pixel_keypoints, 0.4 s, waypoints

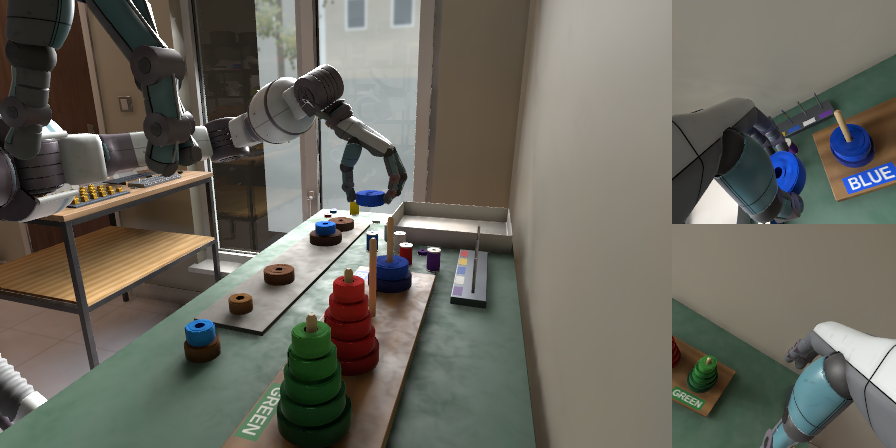R -173 -60 311, 1 96 29, 94 9 -32, 119, tips 21 -14 152, 30 130 154, 6 130 155. L 77 -65 954, 1 96 29, -98 -4 18, 60, tips 22 -16 153, 30 -95 154, 5 -98 154. Base. Camera 1246, -1 -96 -29

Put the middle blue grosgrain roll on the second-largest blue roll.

R225115501190372501336379501t500500500 L555370350537464359571467354t500481498i499511498m500507498 B500500500
